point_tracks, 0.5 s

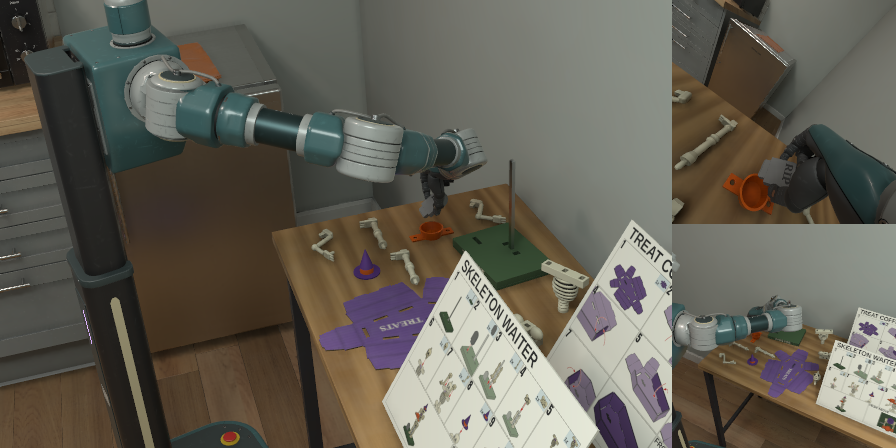R 200 -48 2015, 2 76 65, -29 -62 73, 23, tips 15 19 125, 16 69 126, 6 45 62, -10 43 55, -22 42 51. Base. Camera 1903, -8 -85 -51
0: (433.8, 153.4, 1.937)
1: (434.6, 206.1, 1.999)
2: (427.2, 193.8, 2.031)
3: (0.015, 0.019, 0.125)
4: (0.016, 0.069, 0.126)
5: (0.006, 0.045, 0.062)
6: (-0.010, 0.043, 0.055)
7: (-0.022, 0.042, 0.051)
base: (0.000, 0.000, 0.000)

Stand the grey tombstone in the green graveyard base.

0: (427.4, 166.6, 1.909)
1: (446.7, 209.1, 1.983)
2: (440.8, 201.1, 2.003)
3: (0.017, 0.034, 0.122)
4: (0.017, 0.055, 0.122)
5: (0.006, 0.045, 0.063)
6: (-0.011, 0.043, 0.055)
